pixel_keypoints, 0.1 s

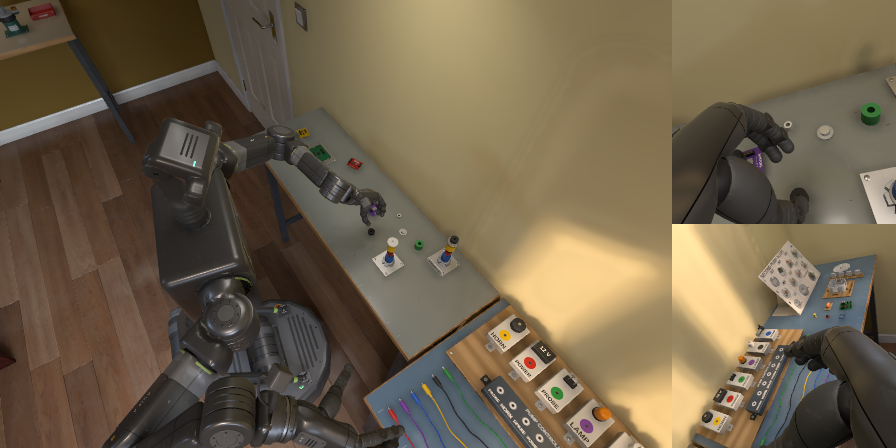R 56 281 584, 65 -15 74, 62 67 -41, 96, tips 15 -12 123, 21 106 124, 4 106 125, -13 107 122, -28 104 102. L 125 -21 1213, 23 71 66, -71 59 -39, 42, tips 15 -20 125, 24 -77 126, 6 -76 126, -10 -40 66, -22 -39 59. Base. Camera 1962, -1 -56 -83

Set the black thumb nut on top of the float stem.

R483829500511717500559810500 L535455511531498522542485519t500499499i500504500m500503500r500501499l500500500 B500500500
